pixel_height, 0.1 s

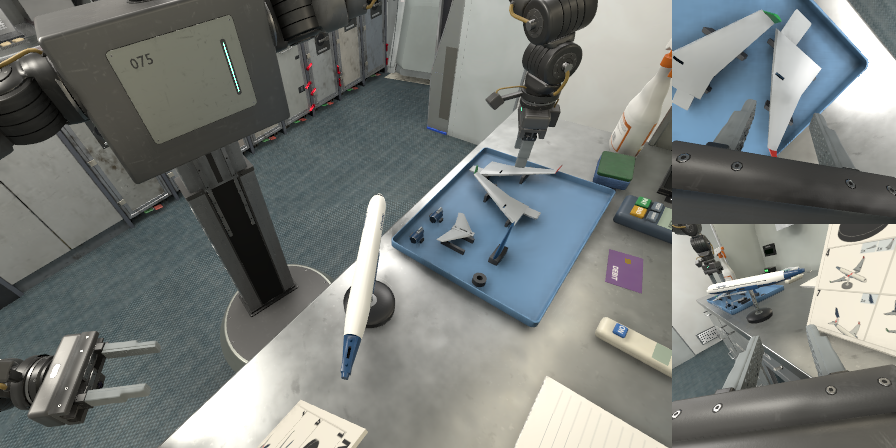R -325 461 192, 99 11 12, 12 0 -99, 50. L 368 498 662, 1 100 1, 32 -1 95, 62. Base. Camera 574, -8 72 69, 99 11 0

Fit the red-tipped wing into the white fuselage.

R144367113 L518158059500500500500
